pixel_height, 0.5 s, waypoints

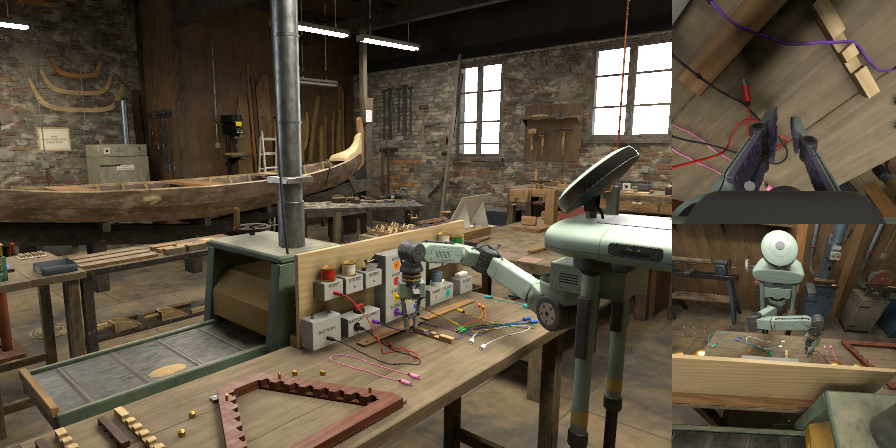R 242 607 1653, 0 100 2, 100 0 5, 17. Base. Camera 698, 0 16 99, 100 2 0

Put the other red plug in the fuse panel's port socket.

R390330063524493502529 B500500500
